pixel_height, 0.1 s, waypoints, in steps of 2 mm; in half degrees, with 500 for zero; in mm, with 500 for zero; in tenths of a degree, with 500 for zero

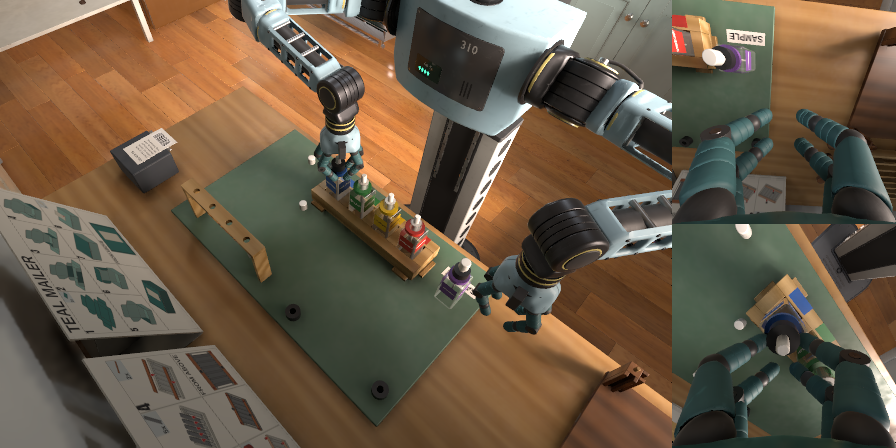R 12 715 638, 0 100 0, 100 0 9, 28, tips 18 -22 131, 19 21 130, -19 14 130, -19 -13 130. L 275 633 268, 0 100 0, 76 0 -65, 24, tips 18 20 131, 19 -20 131, -19 -20 131, -19 20 131. Base. Camera 1659, 0 83 56, 100 -1 0

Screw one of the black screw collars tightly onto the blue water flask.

R338169472500506500483t500508499i500491498m500495499r500505499 L503308513501500500499i500500500m500501500 B500500500
